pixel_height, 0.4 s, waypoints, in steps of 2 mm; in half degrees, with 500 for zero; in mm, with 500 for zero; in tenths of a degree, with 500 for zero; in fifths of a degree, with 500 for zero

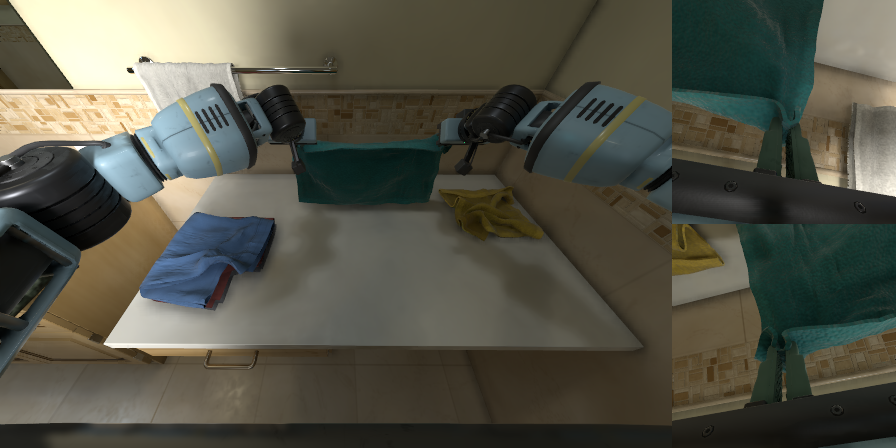R 291 277 576, -1 61 79, -100 -1 0, 6. L -101 277 579, -1 61 79, -100 -1 -1, 6. Base. Head 0 46. Camera 1330, 0 72 70, 100 0 0

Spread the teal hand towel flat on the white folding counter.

R447156517498500500501 L297155518499500500501 B500500500
